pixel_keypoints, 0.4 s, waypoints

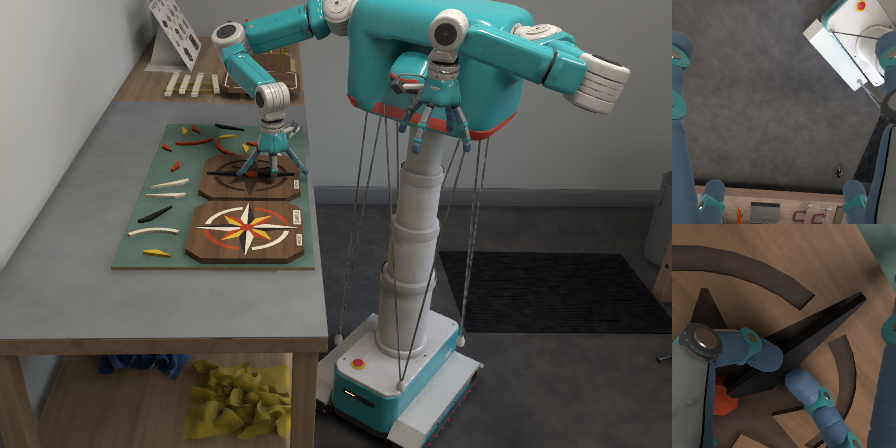R -166 -132 1742, -4 85 52, 16 52 -84, 8, tips 0 -11 112, 87 0 116, 0 11 112, -88 0 115. L 198 -176 1328, -5 86 50, -82 -32 47, 126, tips 0 73 123, 73 0 123, 0 -73 123, -73 0 123. Base. Camera 793, 5 -86 -50

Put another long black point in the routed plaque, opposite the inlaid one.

R436364502436424499437429504t500504497i503500497m500495496r498500498 L604283500 B500500500
